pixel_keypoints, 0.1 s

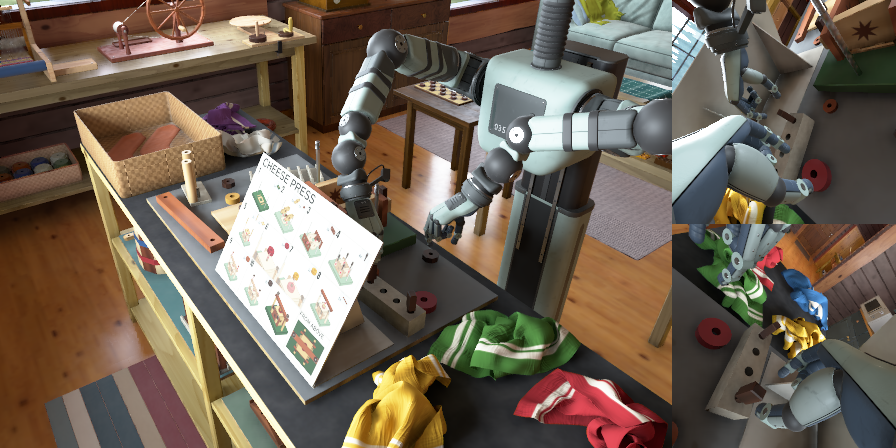R 71 60 1147, 1 84 55, 33 51 -79, 23, tips 13 15 104, 13 64 105, 6 37 62, -8 34 56. L 221 34 1148, 0 83 56, 99 -8 11, 24, tips 13 -14 105, 13 -64 106, 5 -37 63, -8 -34 55. Base. Camera 1633, 0 -84 -55

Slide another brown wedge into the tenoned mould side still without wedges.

R536474505530540502538554508t500505500i500496500m500500500r500500500 L611449500617522500593524500t500500500i500500500m500500499 B500500500
